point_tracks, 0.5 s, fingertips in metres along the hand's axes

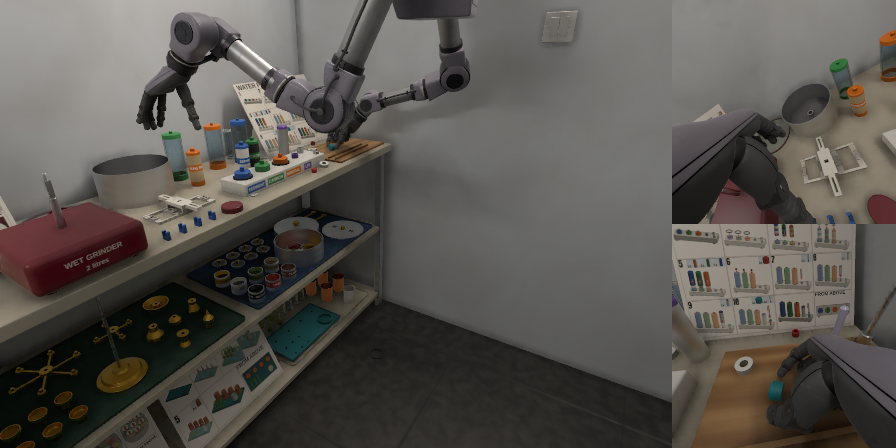R -9 -311 1613, -41 91 2, -50 -24 83, 24, tips 15 19 124, 23 74 126, 5 43 74, -11 40 66, -27 37 59. L -380 -237 977, 3 90 42, 94 12 -32, 96, tips 15 12 123, 26 -105 124, 5 -106 125, -16 -106 122, -40 -102 103. Base. Camera 1252, -3 -91 -42
0: (345.3, 115.8, 1.610)
1: (335.6, 144.3, 1.594)
2: (330.0, 143.4, 1.631)
3 thumb: (0.015, 0.019, 0.124)
4 index: (0.023, 0.074, 0.126)
5 middle: (0.005, 0.043, 0.074)
6 ring: (-0.011, 0.040, 0.066)
7 little: (-0.027, 0.037, 0.059)
10: (164.8, 69.6, 0.926)
11: (195.6, 124.2, 0.959)
12: (155.7, 122.3, 0.996)
13 thumb: (0.015, 0.012, 0.123)
14 index: (0.026, -0.105, 0.124)
15 middle: (0.005, -0.106, 0.125)
16 ring: (-0.016, -0.106, 0.122)
17 little: (-0.040, -0.102, 0.103)
base: (0.000, 0.000, 0.000)

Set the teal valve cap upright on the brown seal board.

0: (333.7, 107.6, 1.560)
1: (334.6, 140.4, 1.586)
2: (329.2, 138.3, 1.622)
7 little: (-0.027, 0.037, 0.060)
10: (164.7, 69.6, 0.926)
11: (195.6, 124.1, 0.959)
12: (155.7, 122.3, 0.996)
